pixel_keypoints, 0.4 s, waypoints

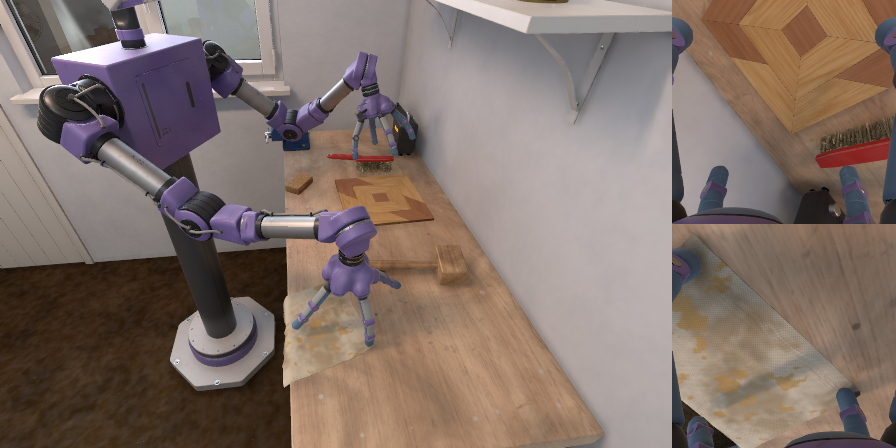R 34 218 908, -1 78 63, 44 56 -70, 188, tips 0 -103 179, 146 0 158, -1 104 179, -144 0 159. L 173 -285 1260, 29 87 41, -94 34 -6, 195, tips 0 110 179, 110 0 179, 0 -110 179, -110 0 179. Camera 754, 1 -78 -63

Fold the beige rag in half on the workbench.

R514578507497591494528663520t500513502i489500508m501482504r511500509 L538332500i500500500m500500500r500500500
